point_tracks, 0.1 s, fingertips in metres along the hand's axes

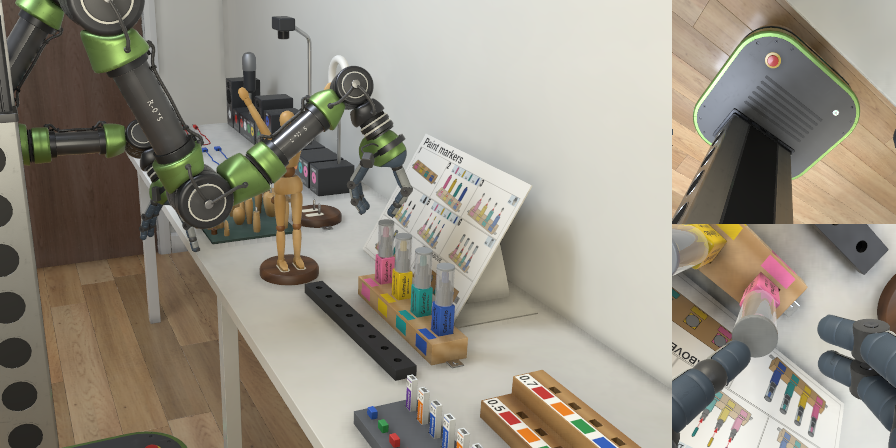R 81 -33 1574, -6 93 36, -94 -17 29, 39, tips 0 -28 145, 12 28 146, -12 27 146. L -378 34 1854, -1 94 34, 84 19 -50, 126, tips 0 75 145, 12 -74 147, -12 -74 147. Base. Camera 697, 1 -94 -34
0: (382.0, 146.3, 1.531)
1: (391.5, 208.6, 1.566)
2: (362.5, 203.5, 1.583)
3 thumb: (0.000, -0.028, 0.145)
4 index: (0.012, 0.028, 0.146)
5 middle: (-0.012, 0.027, 0.146)
10: (166.3, 187.6, 1.813)
11: (193.6, 244.4, 1.817)
12: (146.1, 231.5, 1.890)
13 thumb: (0.000, 0.075, 0.145)
14 index: (0.012, -0.074, 0.147)
15 middle: (-0.012, -0.074, 0.147)
base: (0.000, 0.000, 0.000)

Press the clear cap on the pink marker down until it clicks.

0: (376.7, 148.7, 1.537)
1: (386.1, 210.8, 1.571)
2: (357.1, 205.6, 1.588)
3 thumb: (0.000, -0.029, 0.145)
4 index: (0.012, 0.027, 0.146)
10: (166.3, 187.6, 1.813)
11: (193.7, 244.4, 1.817)
12: (146.2, 231.5, 1.890)
